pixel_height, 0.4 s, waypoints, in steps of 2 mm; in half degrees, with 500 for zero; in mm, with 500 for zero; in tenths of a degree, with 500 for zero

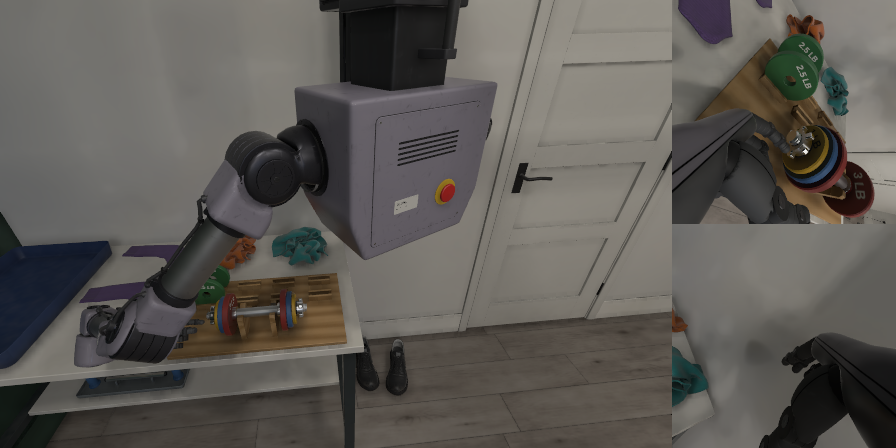R 106 358 1139, -6 97 22, -59 -21 78, 96, tips 15 -12 123, 26 105 124, 5 106 125, -16 106 122, -40 102 103. L -402 682 607, 98 11 16, 19 -61 -77, 43, tips 15 -6 124, 24 -85 125, 5 -43 74, -11 -40 66, -27 -38 59. Base. Camera 1590, -1 51 86, 100 2 0

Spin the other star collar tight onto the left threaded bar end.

R366149616t500500500i500500500r500500500 L198321449515516524488t501489500i499512499m500500499r500500500l500500499 B500500500
